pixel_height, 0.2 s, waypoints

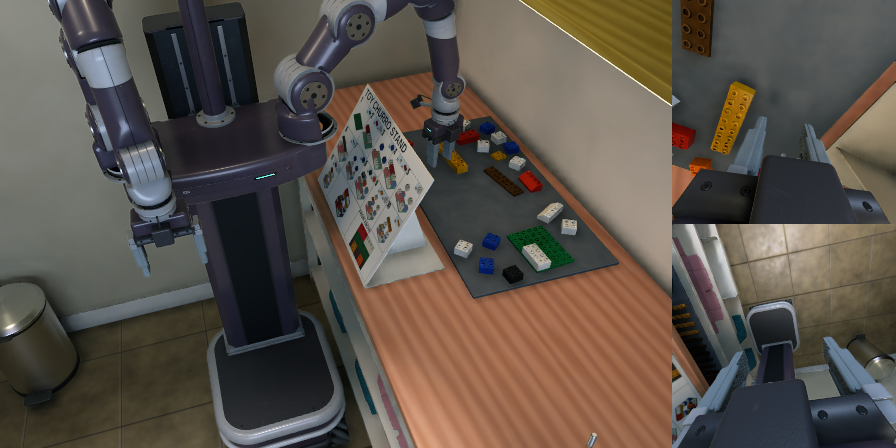R -343 751 766, 0 100 0, -96 0 -27, 94. L 219 902 1266, -3 100 5, -82 0 -57, 43. Base. Camera 975, -4 66 75, 100 6 0

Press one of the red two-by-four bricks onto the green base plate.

R174260224 L417139068501499501500 B500500500
